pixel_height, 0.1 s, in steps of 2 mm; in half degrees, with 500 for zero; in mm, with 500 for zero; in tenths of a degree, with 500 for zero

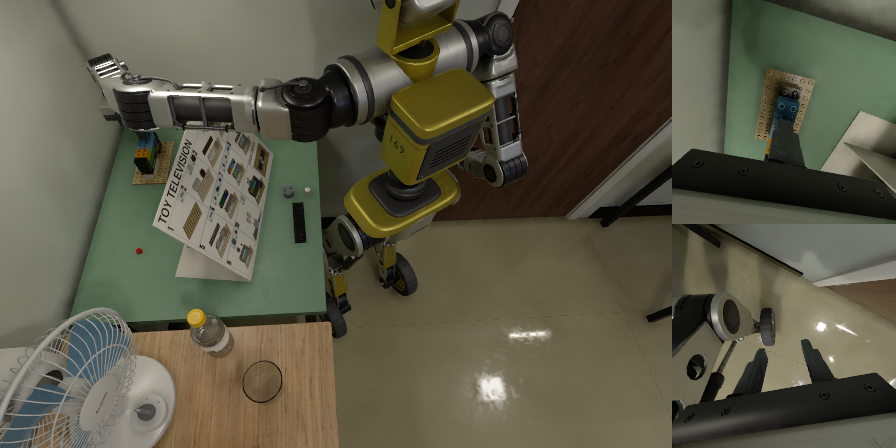R 366 1101 819, 0 100 0, 74 0 67, 48. L -510 810 758, 0 100 0, 100 0 8, 0. Base. Camera 1677, 3 86 51, 100 -4 0

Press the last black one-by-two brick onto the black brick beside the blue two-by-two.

R424185288 L141133433500500500501 B500500500
